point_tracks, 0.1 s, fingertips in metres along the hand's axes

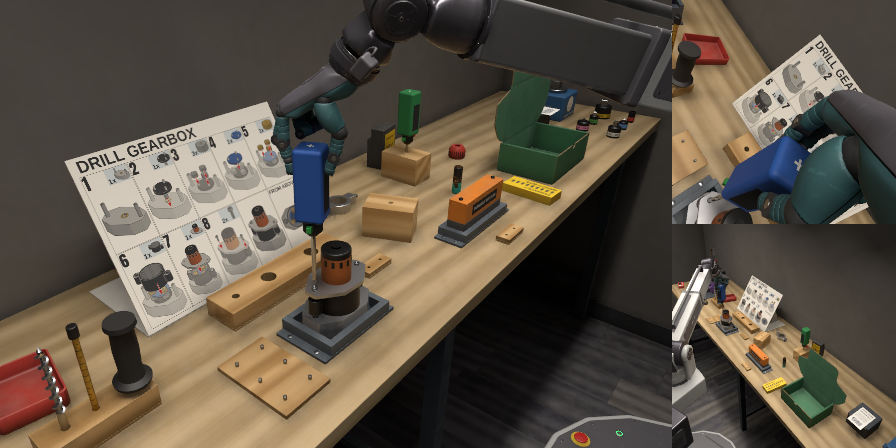R -37 -80 737, 3 88 47, -96 -11 27, 36, tips 14 20 122, 23 70 123, 5 71 123, -8 29 64, -17 31 57. Base. Camera 575, -1 -88 -48
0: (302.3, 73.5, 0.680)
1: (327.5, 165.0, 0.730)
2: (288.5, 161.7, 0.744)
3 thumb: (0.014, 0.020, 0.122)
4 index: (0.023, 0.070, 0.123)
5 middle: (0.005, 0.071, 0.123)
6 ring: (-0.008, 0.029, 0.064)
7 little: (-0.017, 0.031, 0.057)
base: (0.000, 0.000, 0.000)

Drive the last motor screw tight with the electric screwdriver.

0: (302.4, 75.5, 0.681)
1: (322.2, 166.2, 0.732)
2: (293.9, 163.9, 0.743)
3 thumb: (0.018, 0.060, 0.104)
4 index: (0.020, 0.047, 0.117)
5 middle: (0.006, 0.050, 0.115)
6 ring: (-0.008, 0.029, 0.062)
7 little: (-0.016, 0.031, 0.058)
